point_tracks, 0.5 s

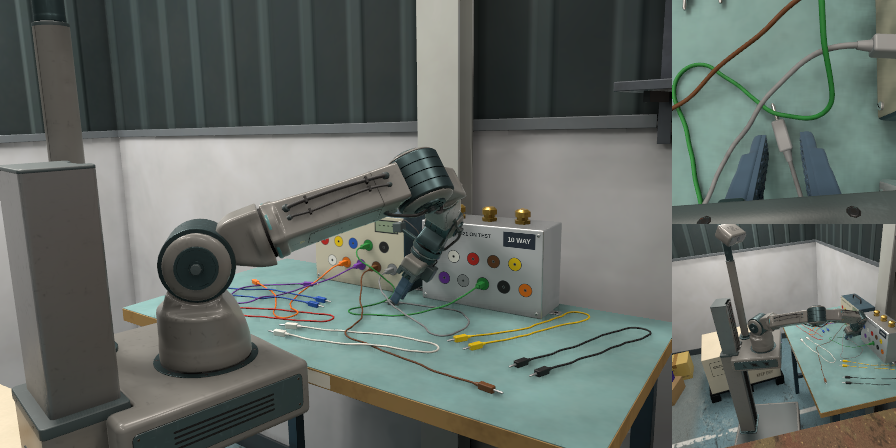R 152 173 1397, -41 81 41, 50 -17 85, 26. Base. Camera 450, -4 -98 -18
0: (421.5, 255.2, 1.348)
1: (394.0, 297.2, 1.377)
2: (401.8, 291.9, 1.416)
base: (0.000, 0.000, 0.000)

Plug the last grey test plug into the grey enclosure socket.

0: (419.6, 259.2, 1.352)
1: (394.5, 299.5, 1.392)
2: (397.8, 297.1, 1.409)
